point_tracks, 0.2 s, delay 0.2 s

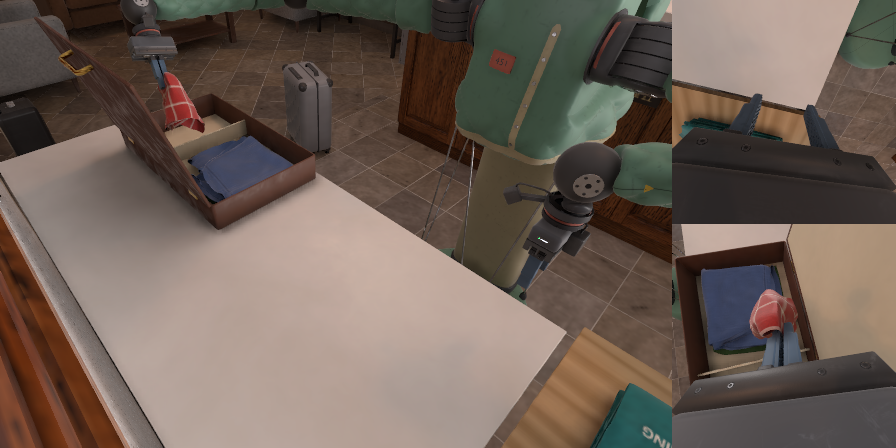R -469 -383 1110, 29 95 9, -73 28 -62, 3. L 354 85 728, -7 77 63, 72 -40 56, 59. Base. Camera 736, 1 -74 -67
0: (148.8, 39.3, 1.099)
1: (167.3, 82.7, 1.117)
2: (159.1, 83.3, 1.103)
10: (560.7, 218.3, 0.652)
11: (542.2, 260.6, 0.750)
12: (522.5, 280.9, 0.706)
base: (0.000, 0.000, 0.000)

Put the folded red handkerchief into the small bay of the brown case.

0: (138.8, 34.7, 1.128)
1: (156.0, 78.0, 1.150)
2: (148.8, 78.4, 1.138)
10: (560.9, 218.4, 0.652)
11: (542.3, 260.7, 0.750)
12: (522.5, 281.0, 0.706)
